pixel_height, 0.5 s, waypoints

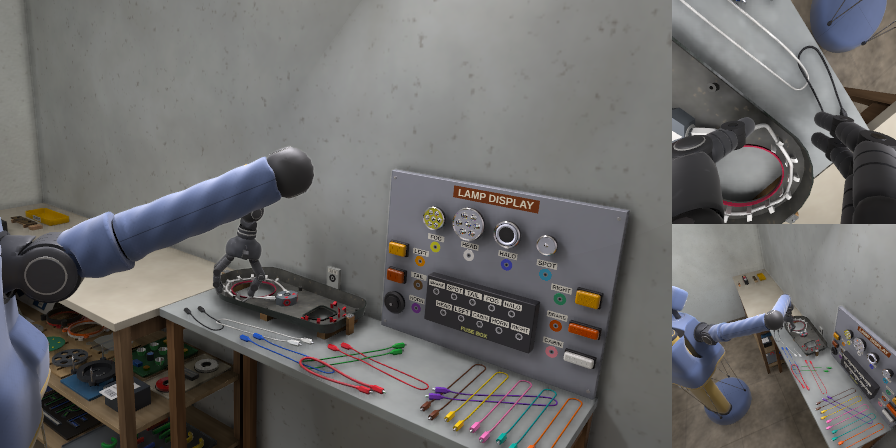R -288 743 1792, -18 98 -2, -97 -18 -13, 77, tips 0 -50 177, 15 49 178, -15 49 178. Base. Camera 832, 1 28 96, 100 -4 0

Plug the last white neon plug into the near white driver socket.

R242287088506467496470t500516482i500484482m500484482 B500500500
